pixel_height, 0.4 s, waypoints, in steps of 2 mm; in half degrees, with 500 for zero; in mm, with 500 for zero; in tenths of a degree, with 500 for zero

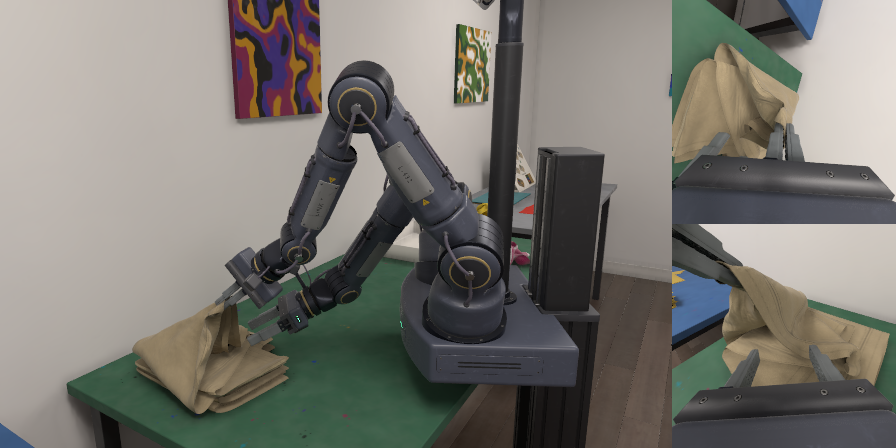R -192 508 1066, -89 43 -13, -15 0 99, 71. L -240 413 1006, -73 64 24, -60 -77 20, 3. Base. Camera 1416, 0 24 97, 100 2 0

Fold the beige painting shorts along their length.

R253330454500500500500 L223300502500499499502 B499499500
